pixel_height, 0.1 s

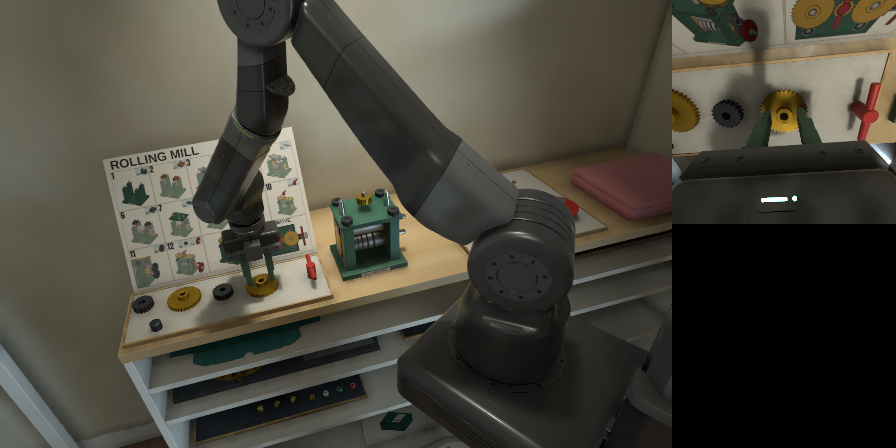R -214 592 708, 0 100 0, 97 0 25, 35. Camera 629, -5 55 83, 100 9 0

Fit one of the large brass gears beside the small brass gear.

R260277034500500500500
